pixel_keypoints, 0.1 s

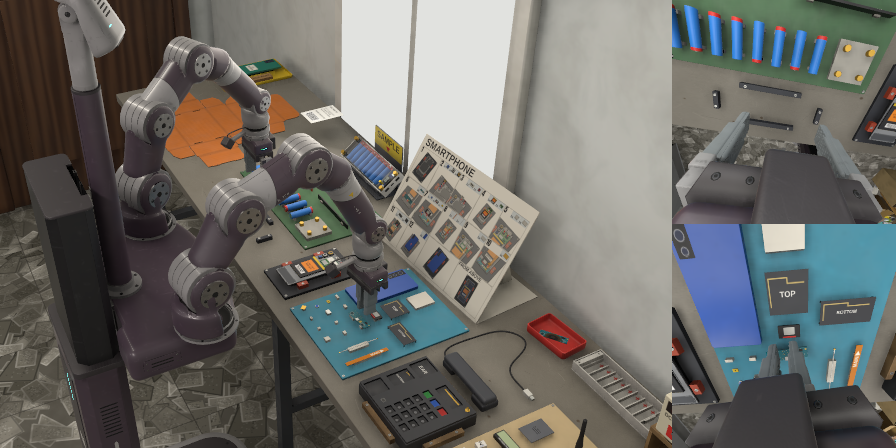R 70 189 2017, 0 82 57, 56 48 -68, 16. L -204 -126 2298, -1 82 58, 46 51 -72, 94. Base. Camera 1354, 0 -82 -58

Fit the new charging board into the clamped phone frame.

R524570499520625499529637499 L420368500 B500500500
